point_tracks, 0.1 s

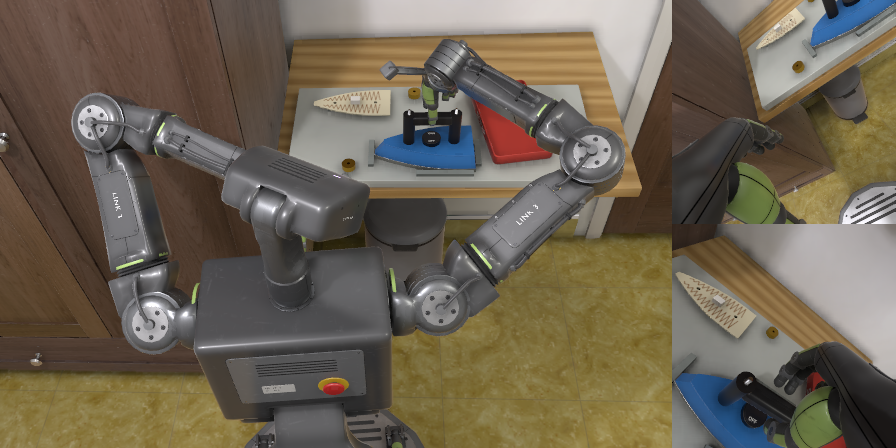R 193 -229 1382, 6 64 76, 4 -77 64, 35, tips 15 22 125, 24 72 125, 6 72 126, -10 40 66, -22 39 60. L -62 10 1227, 7 73 68, 4 68 -73, 96, tips 15 12 123, 21 -106 124, 4 -106 125, -13 -107 122, -28 -104 102. Base. Camera 1074, -7 -64 -77
0: (433.4, 61.2, 1.291)
1: (431.2, 119.0, 1.365)
2: (430.0, 101.1, 1.400)
3: (0.015, 0.022, 0.125)
4: (0.024, 0.072, 0.125)
5: (0.006, 0.072, 0.126)
6: (-0.010, 0.040, 0.066)
7: (-0.022, 0.039, 0.060)
10: (293.1, 176.8, 1.145)
11: (300.7, 251.5, 1.185)
12: (300.8, 207.0, 1.269)
13: (0.015, 0.012, 0.123)
14: (0.021, -0.106, 0.124)
15: (0.004, -0.106, 0.125)
16: (-0.013, -0.107, 0.122)
17: (-0.028, -0.104, 0.102)
base: (0.000, 0.000, 0.000)

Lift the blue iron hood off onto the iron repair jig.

0: (433.2, 66.9, 1.302)
1: (431.0, 123.9, 1.376)
2: (429.8, 106.2, 1.411)
3: (0.015, 0.023, 0.125)
5: (0.007, 0.072, 0.126)
10: (293.1, 176.9, 1.145)
11: (300.8, 251.5, 1.185)
12: (300.8, 207.0, 1.269)
